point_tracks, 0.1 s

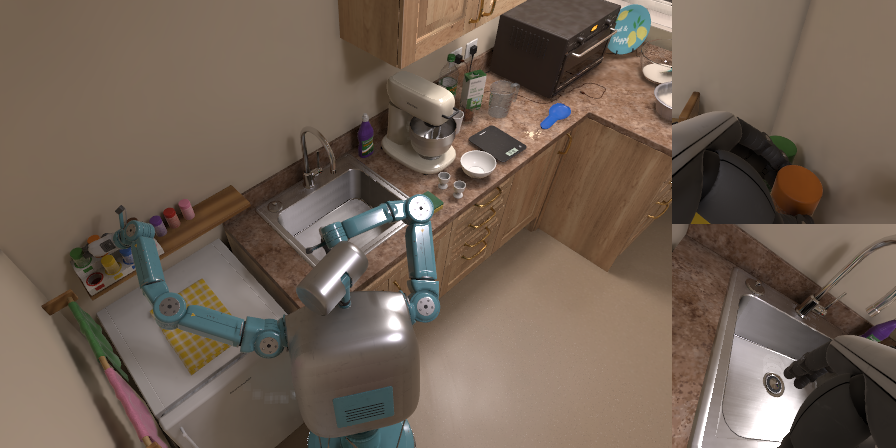R -29 88 1690, 6 66 75, -19 -73 66, 96, tips 15 -12 123, 21 106 124, 4 106 125. L -808 64 1618, -58 -5 81, 68 -58 45, 35, tips 14 -21 124, 21 -71 125, 4 -71 125. Base. Camera 2399, -6 -66 -75
0: (324.2, 225.8, 1.599)
1: (330.0, 261.1, 1.652)
2: (323.9, 235.8, 1.728)
3: (0.015, -0.012, 0.123)
4: (0.021, 0.106, 0.124)
5: (0.004, 0.106, 0.125)
10: (101.5, 245.2, 1.521)
11: (102.1, 237.1, 1.630)
12: (87.3, 246.9, 1.606)
13: (0.014, -0.021, 0.124)
14: (0.021, -0.071, 0.125)
15: (0.004, -0.071, 0.125)
base: (0.000, 0.000, 0.000)

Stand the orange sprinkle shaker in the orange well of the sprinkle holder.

0: (324.2, 225.9, 1.599)
1: (330.0, 261.1, 1.652)
2: (323.9, 235.8, 1.728)
10: (102.2, 246.3, 1.524)
11: (100.9, 239.4, 1.631)
12: (90.0, 246.6, 1.612)
13: (0.016, -0.034, 0.121)
14: (0.021, -0.062, 0.123)
15: (0.004, -0.066, 0.123)
